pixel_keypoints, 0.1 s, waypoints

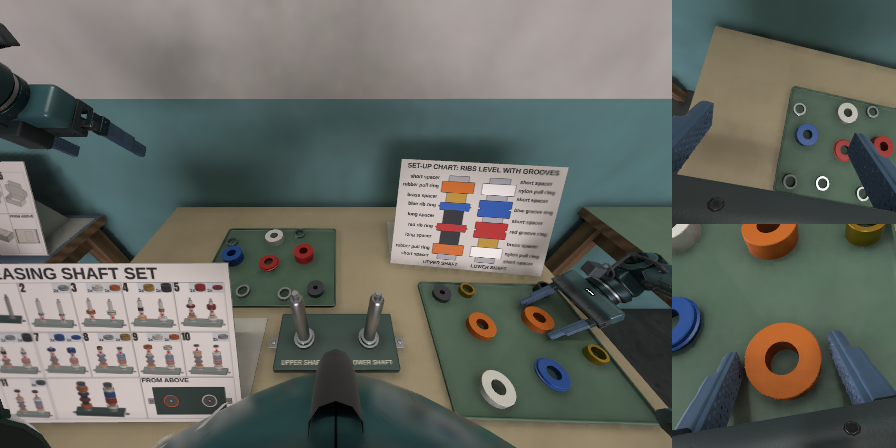R 480 220 537, -72 60 36, -17 -65 74, 70. L -409 -133 400, 0 19 98, 100 0 0, 110. Base. Head 0 41. Camera 1362, 0 -75 -66

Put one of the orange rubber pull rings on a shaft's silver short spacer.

R758601500712658517690618484 L172313500305386500232386500 B500500500 E499500
